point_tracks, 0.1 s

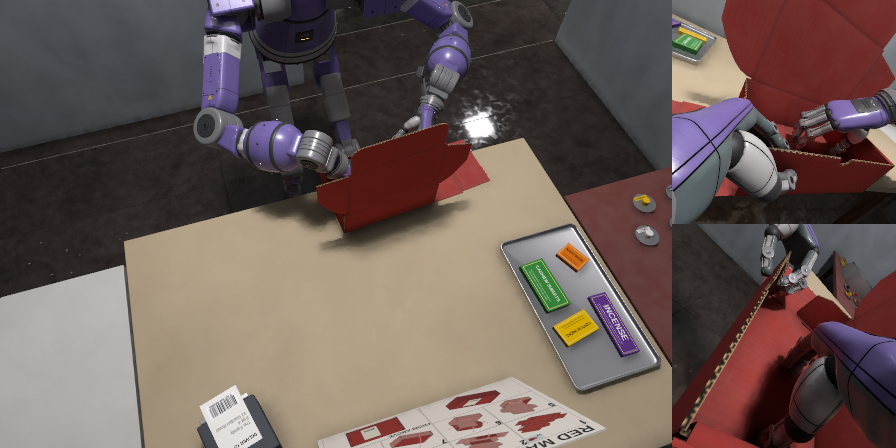R 65 -69 1292, 8 66 75, 97 -24 11, 75, tips 13 1 124, 19 91 125, 4 91 125, -13 92 122. L 153 -193 1324, -81 54 24, -37 -78 51, 9, tips 16 -37 122, 21 -60 124, 4 -63 124, -12 -60 122. Base. Camera 1889, -2 -52 -86
0: (358.7, 159.8, 1.202)
1: (342.5, 199.9, 1.287)
2: (379.0, 191.1, 1.297)
3: (0.013, 0.001, 0.124)
4: (0.019, 0.091, 0.125)
5: (0.004, 0.091, 0.125)
6: (-0.013, 0.092, 0.122)
10: (433.9, 120.6, 1.295)
11: (391.8, 144.0, 1.332)
12: (396.7, 152.0, 1.317)
13: (0.016, -0.037, 0.122)
14: (0.021, -0.060, 0.124)
15: (0.004, -0.063, 0.124)
16: (-0.012, -0.060, 0.122)
base: (0.000, 0.000, 0.000)

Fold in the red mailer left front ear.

0: (358.9, 163.1, 1.212)
1: (342.6, 202.4, 1.297)
2: (377.8, 194.1, 1.308)
3: (0.015, 0.003, 0.124)
4: (0.021, 0.091, 0.125)
10: (434.3, 121.0, 1.295)
11: (392.9, 145.7, 1.330)
12: (396.2, 151.2, 1.319)
13: (0.016, -0.043, 0.120)
14: (0.020, -0.054, 0.123)
15: (0.004, -0.060, 0.124)
16: (-0.012, -0.058, 0.122)
